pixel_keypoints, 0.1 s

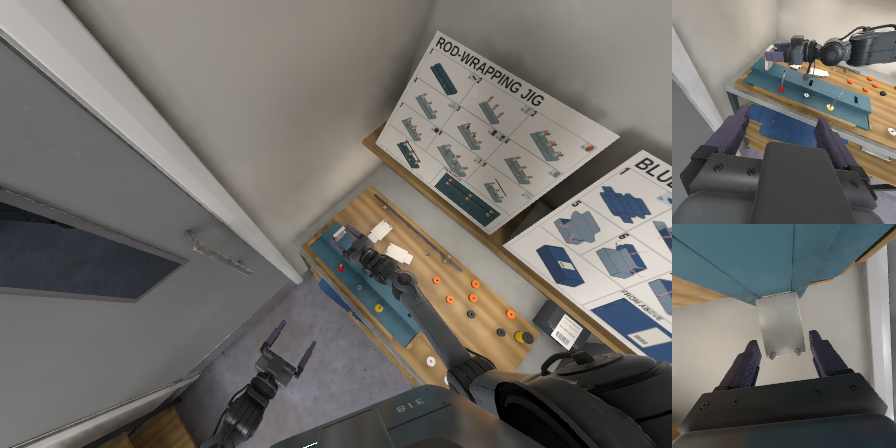R 20 41 887, -66 -53 54, -72 64 -25, 68. L -111 319 686, 47 -57 67, 86 48 -18, 94. Base. Camera 956, 0 -36 -93

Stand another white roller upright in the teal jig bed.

R530546491514506492497529492 L433728500
